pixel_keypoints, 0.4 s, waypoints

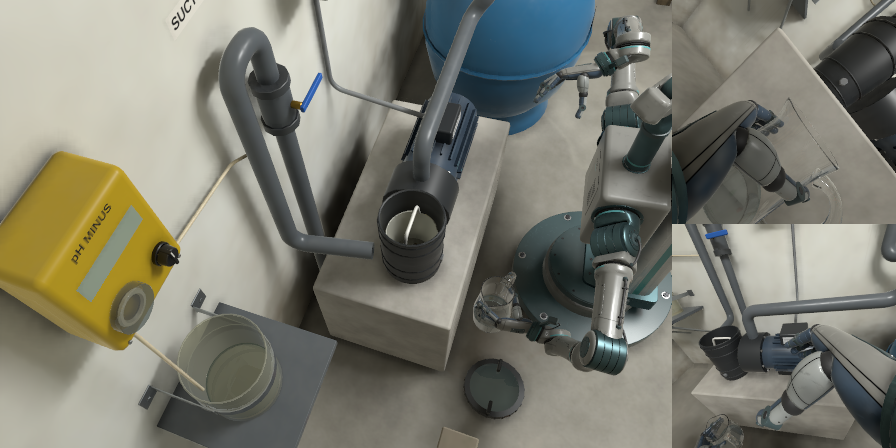R 593 -316 1508, -32 89 31, -85 -42 31, 93, tips 15 -10 122, 21 103 119, 4 105 123, -13 105 119, -28 101 98. L 497 232 1761, -34 -79 51, 93 -35 8, 93, tips 12 9 122, 20 -101 120, 4 -99 123, -13 -104 119, -29 -104 97. Camera 1975, -12 -51 -85

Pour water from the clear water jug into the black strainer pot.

R740257500740334500699312500 L667662460676602455643607466t509462500i501513503m501510500r500505501l500501501
